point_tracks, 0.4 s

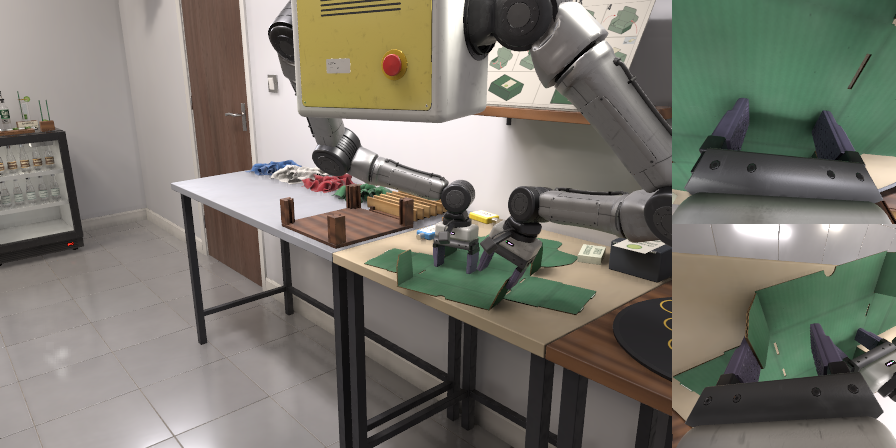R 348 104 1233, -26 83 50, -74 -51 45, 60. L 298 100 1443, 1 97 25, -78 -15 61, 79. Base. Camera 540, -4 -96 -29
0: (521.2, 225.5, 1.173)
1: (513.8, 282.0, 1.215)
2: (481.5, 261.6, 1.251)
10: (456.3, 216.5, 1.413)
11: (436.6, 259.2, 1.473)
12: (472.4, 266.9, 1.413)
base: (0.000, 0.000, 0.000)

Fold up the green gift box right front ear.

0: (489.2, 228.2, 1.218)
1: (491.7, 284.4, 1.248)
2: (459.2, 269.1, 1.290)
10: (455.6, 220.9, 1.416)
11: (435.4, 263.6, 1.475)
12: (471.4, 271.5, 1.414)
